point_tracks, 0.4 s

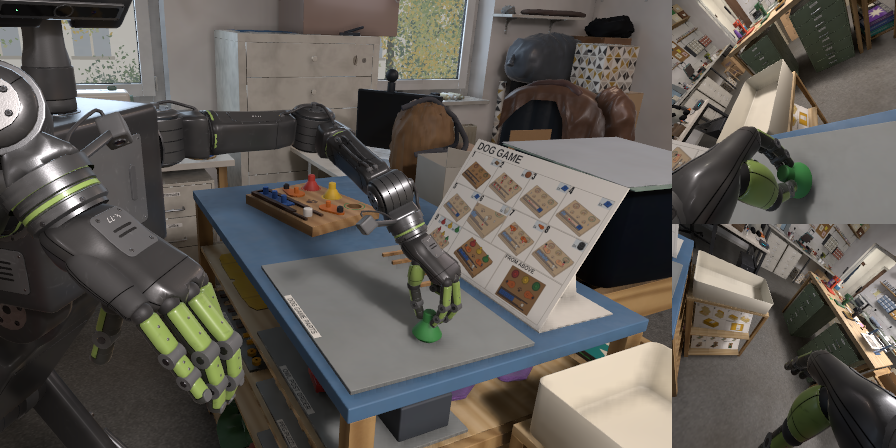R -140 115 435, -4 93 36, 97 13 -22, 96, tips 15 -12 123, 21 106 124, 4 106 125, -13 107 122, -28 104 102. L 160 157 922, -5 93 36, -81 -25 54, 15, tips 15 -32 125, 24 -62 126, 7 -63 126, -10 -40 60, -21 -39 54. Base. Camera 526, 4 -93 -36
0: (150.3, 226.8, 0.391)
1: (101.3, 350.6, 0.448)
2: (228.7, 376.8, 0.422)
3: (0.015, -0.012, 0.123)
4: (0.021, 0.106, 0.124)
5: (0.004, 0.106, 0.125)
6: (-0.013, 0.107, 0.122)
7: (-0.028, 0.104, 0.102)
10: (435.3, 250.4, 0.878)
11: (418.4, 310.3, 0.931)
12: (436.8, 317.2, 0.912)
13: (0.015, -0.032, 0.125)
14: (0.024, -0.062, 0.126)
15: (0.007, -0.063, 0.126)
16: (-0.010, -0.040, 0.060)
17: (-0.021, -0.039, 0.054)
base: (0.000, 0.000, 0.000)

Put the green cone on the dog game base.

0: (150.5, 226.8, 0.391)
1: (101.4, 350.7, 0.448)
2: (228.9, 376.8, 0.422)
10: (434.9, 234.5, 0.879)
11: (422.1, 296.8, 0.927)
12: (432.8, 300.5, 0.916)
13: (0.016, -0.041, 0.122)
14: (0.023, -0.057, 0.124)
15: (0.006, -0.058, 0.124)
16: (-0.010, -0.042, 0.057)
17: (-0.021, -0.040, 0.052)
